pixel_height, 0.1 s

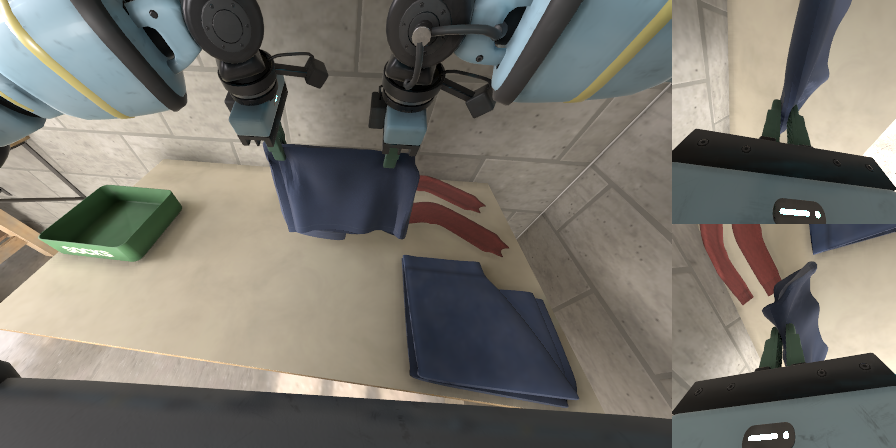R 96 219 349, 4 94 33, -12 33 -94, 8. L -103 220 375, 5 94 34, -11 34 -93, 10. Base. Head 3 49. Camera 519, 0 75 66, 100 0 0

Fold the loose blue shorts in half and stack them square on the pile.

R389157299500500500498 L279149299500500500496 B500500500 E500500
